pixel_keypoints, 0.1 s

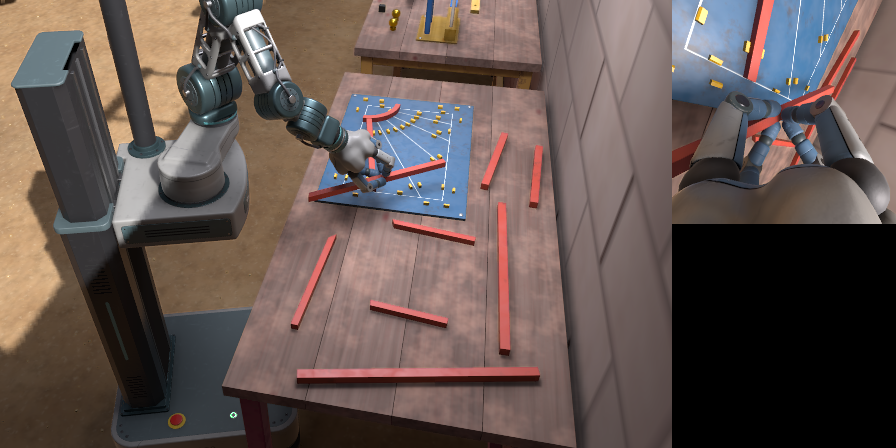R 107 -119 1478, 64 36 68, 74 -7 -67, 10, tips 0 -19 155, 8 0 151, 0 10 151, -20 0 155. Base. Camera 980, 0 -75 -66

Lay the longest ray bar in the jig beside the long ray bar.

R519385505544415508551413514t500517491i485500490m500484490r527500484 B500500500
